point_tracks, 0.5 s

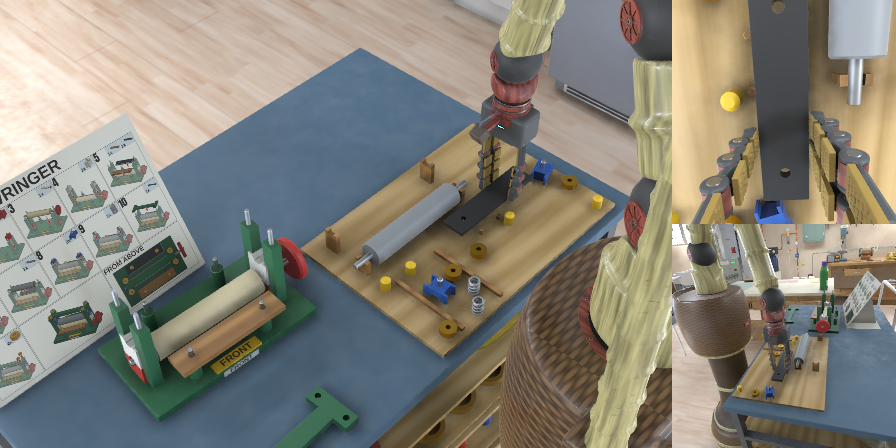R 302 -75 1728, 3 69 72, -70 -49 51, 43. Base. Camera 2110, -4 -70 -71
0: (506.9, 131.6, 1.642)
1: (514.3, 189.9, 1.712)
2: (487.1, 173.7, 1.744)
base: (0.000, 0.000, 0.000)

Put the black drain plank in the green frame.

0: (486.0, 90.1, 1.554)
1: (492.8, 152.3, 1.626)
2: (468.5, 138.2, 1.654)
